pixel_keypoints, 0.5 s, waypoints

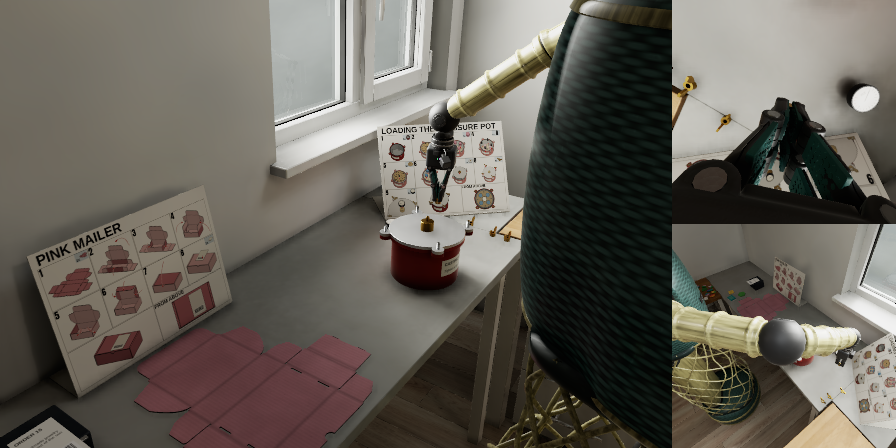R 304 -90 1746, 1 90 44, -95 -13 28, 3. Base. Camera 810, 0 -90 -44

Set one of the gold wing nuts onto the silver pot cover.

R591375420590438423585438422
